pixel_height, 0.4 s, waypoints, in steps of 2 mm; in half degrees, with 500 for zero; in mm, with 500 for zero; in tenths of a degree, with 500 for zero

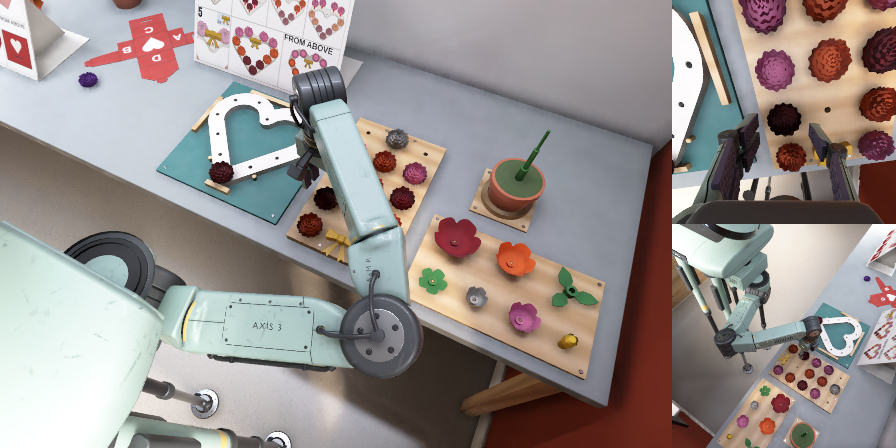R -31 693 474, 0 100 0, 80 0 -60, 63. Base. Camera 1590, -1 87 49, 100 1 0

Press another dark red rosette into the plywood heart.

R324190440500500500500 B500500500
